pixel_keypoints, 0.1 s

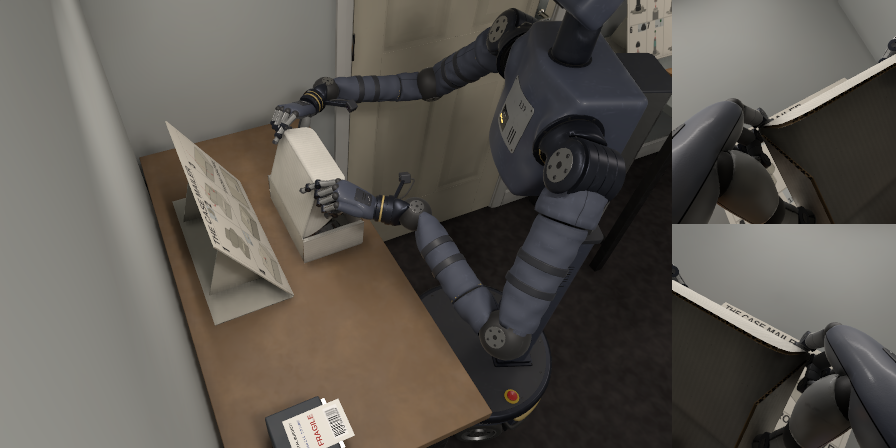R -128 -196 1340, -38 92 -4, -36 -19 -91, 54, tips 15 -1 124, 16 94 125, 7 43 74, -10 40 66, -21 39 59. L -42 -49 1213, -80 22 55, 57 57 60, 53, tips 15 0 125, 15 -93 125, 7 -44 74, -10 -40 66, -22 -39 59. Base. Camera 1068, 1 -66 -75

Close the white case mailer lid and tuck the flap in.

R477325517459392506451375510t502502501i500498500m500500499r500500499l500500500 L534453521492479505481457515t501484500i501515501m500500497r500500497l501500497 B500500500
